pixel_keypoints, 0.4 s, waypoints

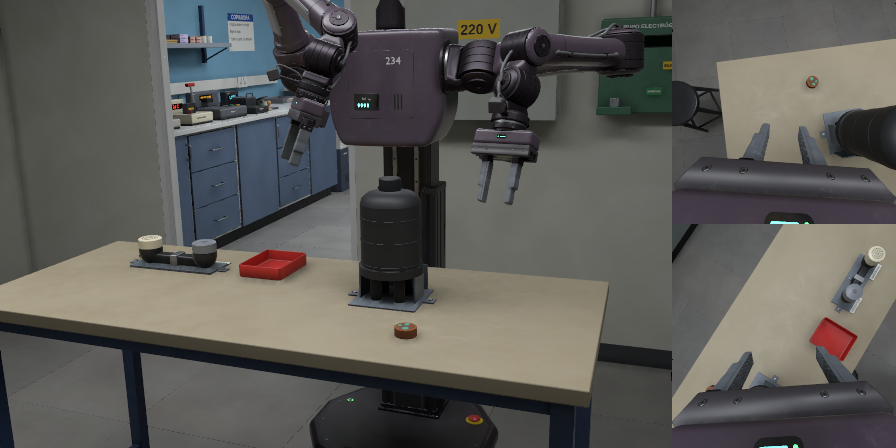R -93 -138 1508, -33 93 13, -24 -22 95, 90. L 290 -50 1340, -21 97 -11, -80 -11 58, 40. Base. Camera 501, -3 -97 -23

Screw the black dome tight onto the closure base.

done
